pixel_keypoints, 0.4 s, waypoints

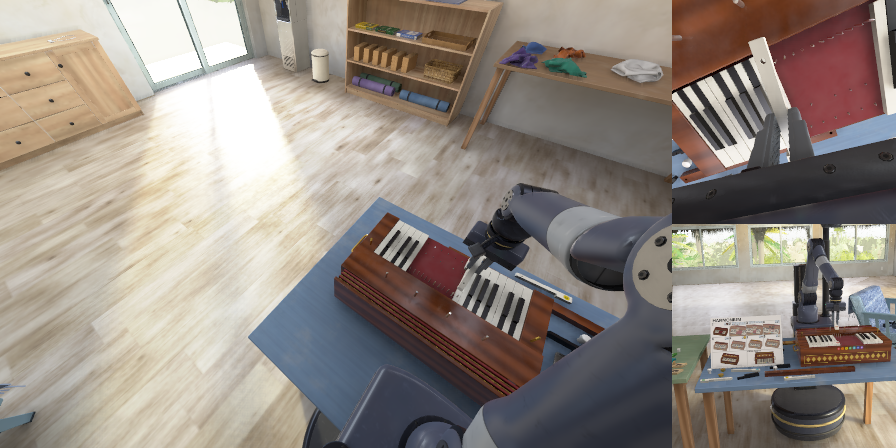R 354 107 617, 1 63 78, -73 -53 44, 12. Base. Camera 775, 0 -63 -78

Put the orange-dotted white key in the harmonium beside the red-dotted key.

R644527600628567591621562580 B500500500
